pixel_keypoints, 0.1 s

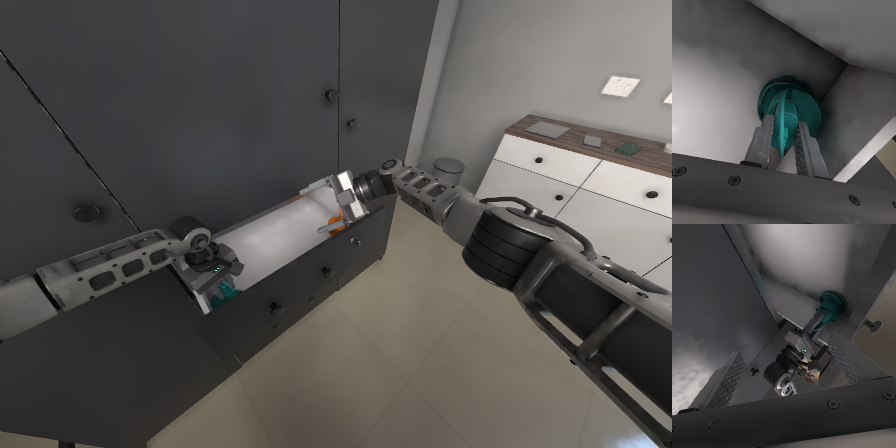R -55 -34 587, -89 35 30, 40 91 13, 94. L -291 172 615, 1 72 69, -55 58 -60, 24. Base. Head 6 42. Camera 623, 0 -74 -67

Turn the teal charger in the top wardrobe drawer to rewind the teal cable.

R521451500 L372553498386601509392591488 B500500500 E500500
